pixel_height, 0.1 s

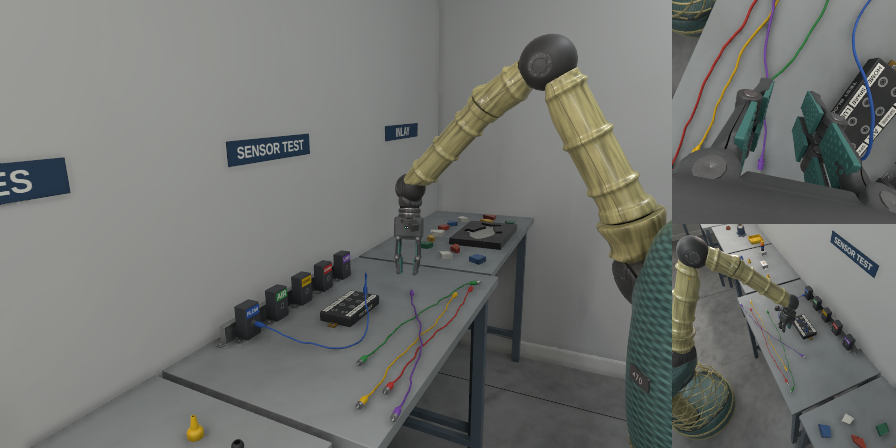R 191 440 1277, -7 98 -20, -97 -1 26, 32. Base. Camera 590, -1 23 97, 100 4 0

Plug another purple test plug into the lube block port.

R406274148485503504506 B500500500
